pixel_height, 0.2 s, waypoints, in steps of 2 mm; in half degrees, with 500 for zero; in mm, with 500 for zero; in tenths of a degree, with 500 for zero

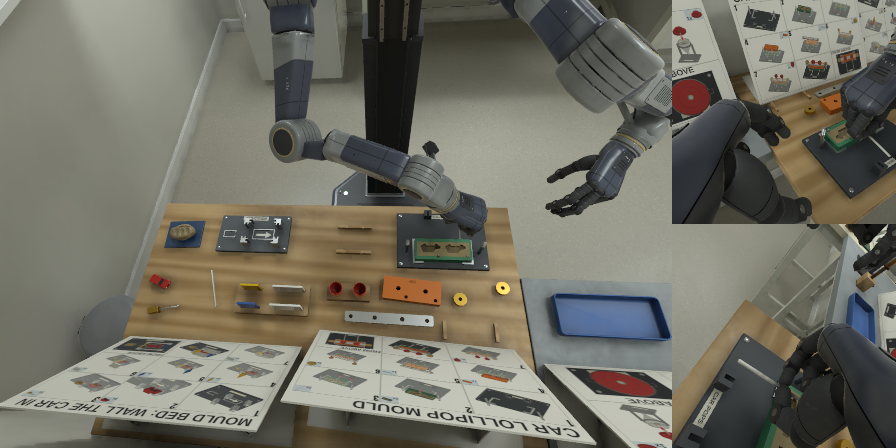R 216 759 383, 0 100 0, 100 0 -7, 0, tips 18 39 106, 20 53 107, 6 44 65, -10 42 57, -22 41 52. L 397 673 402, -59 81 5, 28 14 95, 66, tips 15 -7 124, 24 -87 125, 6 -87 125, -10 -40 66, -21 -39 59. Base. Camera 1647, -9 88 46, 100 10 0

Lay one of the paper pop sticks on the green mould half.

R456227432500500499500t500503498i500496498m500500500r500500500l501500501 L553192487500500500501t500500500m500500500r500500500l500500500 B500500500
